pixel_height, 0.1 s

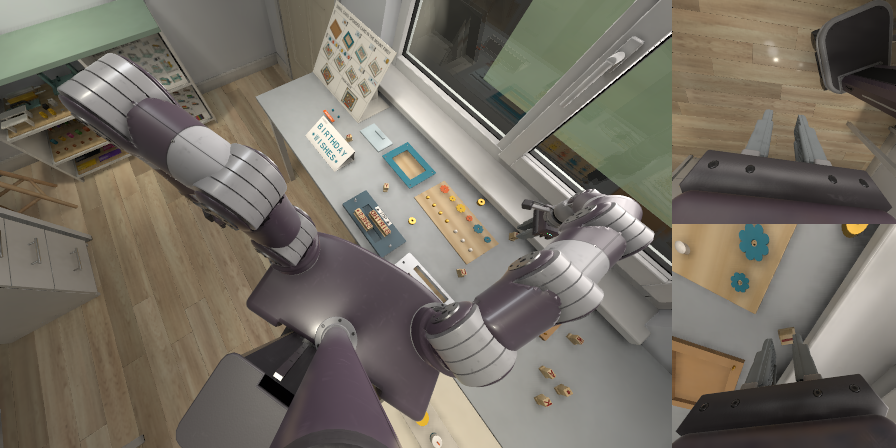R 668 757 263, 0 100 0, 35 0 94, 26. L -332 688 276, 0 100 -1, 49 -1 -87, 32. Base. Camera 815, 0 93 36, 100 0 0

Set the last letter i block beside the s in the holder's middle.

R519232042500499500500 L235220127500500500500 B500500500
